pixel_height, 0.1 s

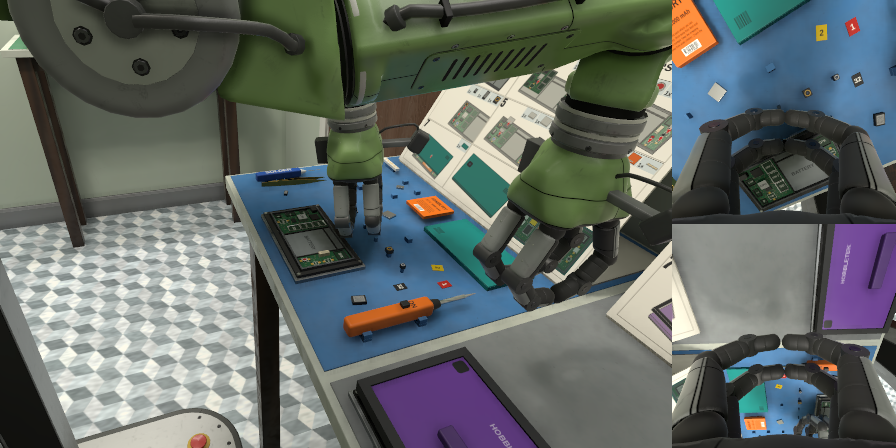R 200 264 322, -1 100 0, -92 -1 -39, 1, tips 18 -11 129, 18 6 128, -18 8 129, -18 -8 128. L 57 327 519, 17 98 -2, -13 0 -99, 0, tips 18 7 130, 18 -6 130, -18 -8 131, -18 9 131. Base. Camera 350, 3 53 85, 100 -6 0

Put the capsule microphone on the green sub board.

R530292085500500500499t500504497i500495496m500494496r500506496 L345242023499500500500t500499500i500501499m500503498r500497498 B500500500
